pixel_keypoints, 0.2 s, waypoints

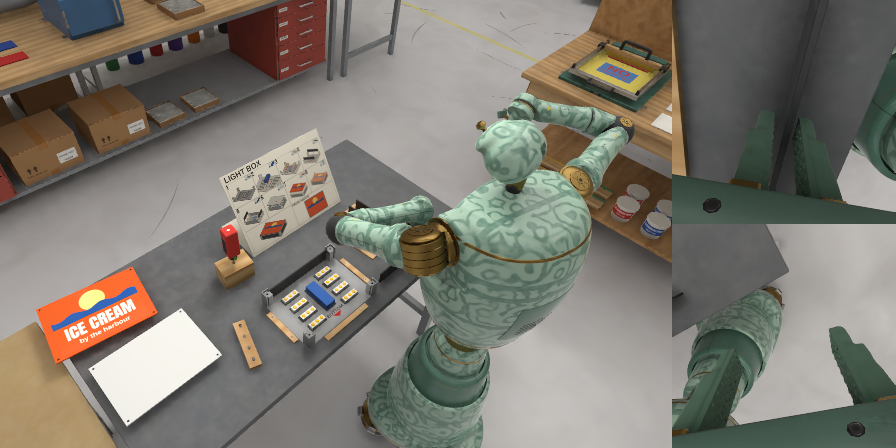R 548 -202 1579, -5 68 73, 87 -32 37, 68. L 254 95 1656, -6 68 73, 69 56 -46, 16. Base. Camera 1305, 5 -68 -73

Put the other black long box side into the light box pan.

R676363500654413500674402500 L574509494573548494565539494 B500500500
